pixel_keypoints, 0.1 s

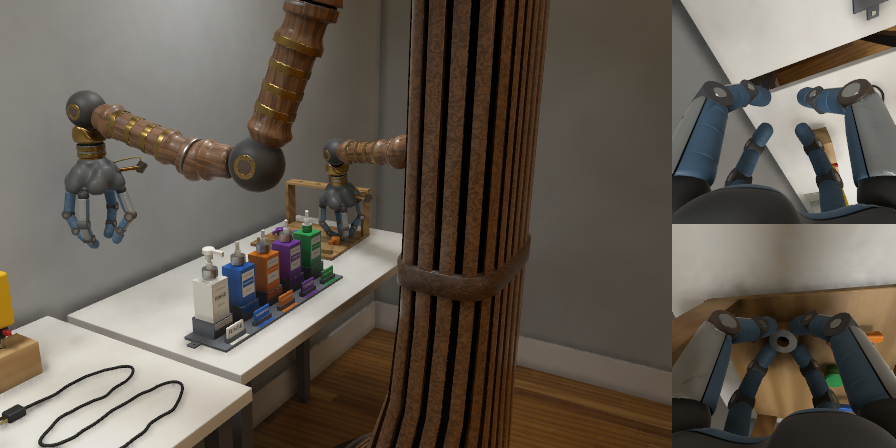R 23 28 2122, 8 89 45, -98 16 -13, 33, tips 0 -25 179, 24 0 179, 0 27 179, -28 0 179. L -529 26 1453, 0 95 30, 99 3 -10, 50, tips 0 35 178, 34 0 179, 0 -35 179, -35 0 179. Base. Camera 698, 0 -95 -30

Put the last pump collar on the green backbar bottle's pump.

R503462500511510500501513501t500510495i489501493m500488494r514500493 L260439500282517500250515500i500500500m500500500r500500500 B500500500
